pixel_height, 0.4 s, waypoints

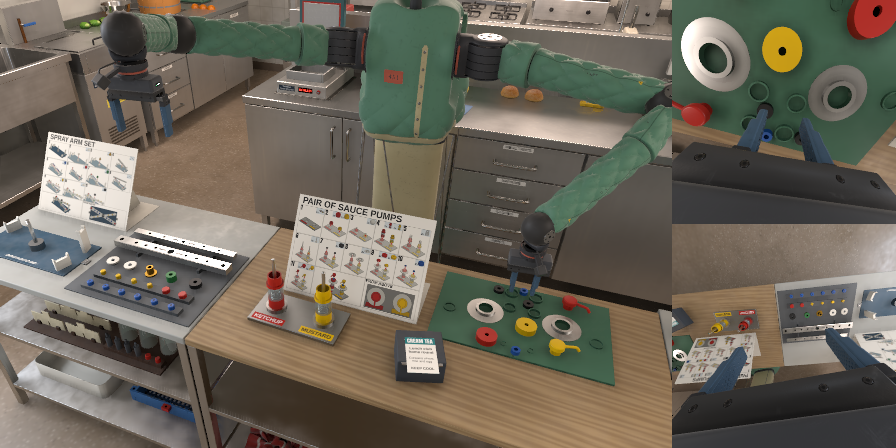R -437 459 1094, 0 100 0, -97 0 24, 110. L 537 960 1120, 0 100 0, -96 0 27, 46. Base. Camera 1044, 0 55 84, 100 0 0

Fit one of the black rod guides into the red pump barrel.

R144127585 L531294049500496500500 B500500500
